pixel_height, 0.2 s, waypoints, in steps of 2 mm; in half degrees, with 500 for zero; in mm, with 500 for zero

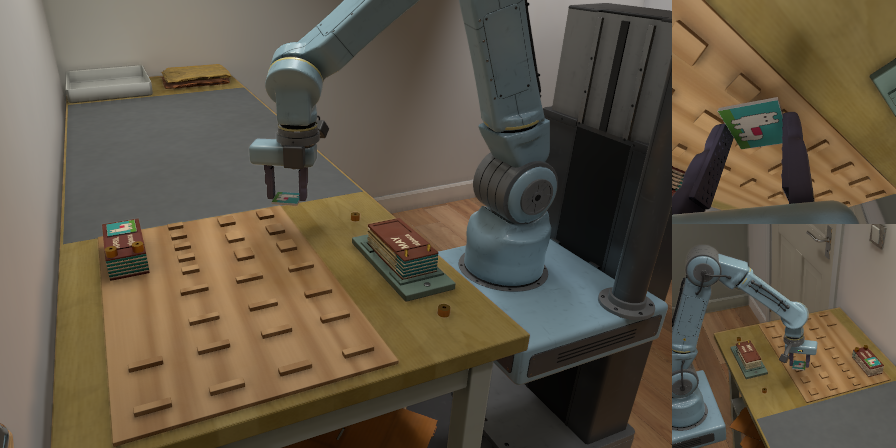R -64 385 876, -1 100 -1, 99 1 -14, 43. Camera 1247, 0 45 89, 100 1 0

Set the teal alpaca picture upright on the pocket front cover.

R310195431500544500497
